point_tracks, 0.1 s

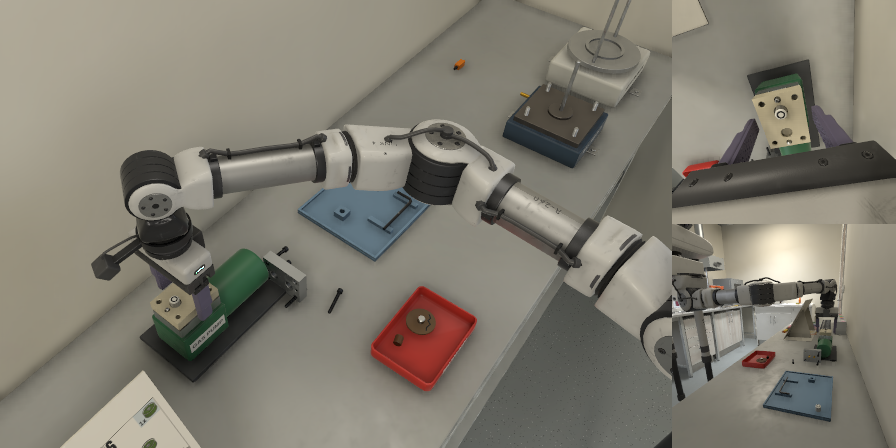R -220 103 905, -1 66 75, -78 -47 41, 75. Base. Camera 866, 3 -66 -75
0: (167.1, 240.7, 0.816)
1: (205.7, 311.4, 0.886)
2: (160.8, 277.3, 0.925)
base: (0.000, 0.000, 0.000)

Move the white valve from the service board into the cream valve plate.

0: (165.5, 234.7, 0.807)
1: (204.6, 306.7, 0.877)
2: (159.3, 272.5, 0.916)
